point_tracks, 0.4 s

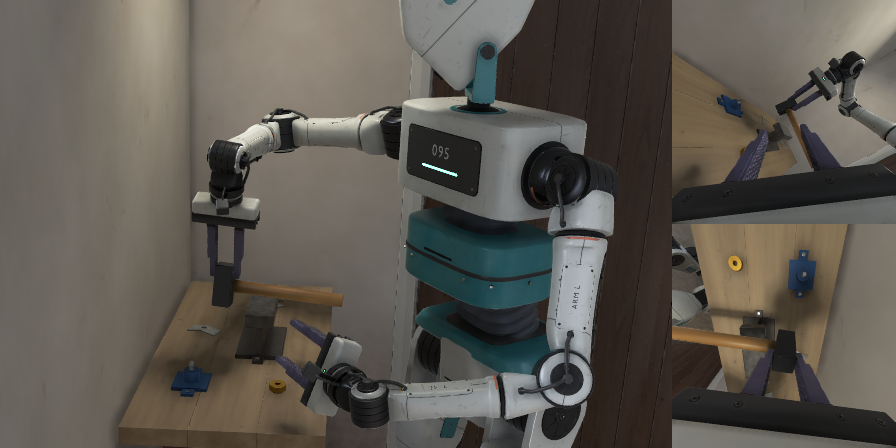R -230 96 1802, -7 87 49, -99 -13 8, 38. L -81 216 1571, -52 -26 82, 37 -93 -6, 60. Base. Camera 1533, 4 -96 -28
0: (225.2, 218.7, 1.743)
1: (238.1, 270.9, 1.800)
2: (210.9, 267.3, 1.804)
10: (324.0, 368.4, 1.473)
11: (298.6, 321.8, 1.569)
12: (282.2, 362.3, 1.573)
base: (0.000, 0.000, 0.000)

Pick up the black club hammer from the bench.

0: (223.3, 218.2, 1.745)
1: (235.0, 271.9, 1.793)
2: (215.8, 266.7, 1.809)
10: (324.4, 368.3, 1.473)
11: (299.0, 321.7, 1.569)
12: (282.6, 362.2, 1.573)
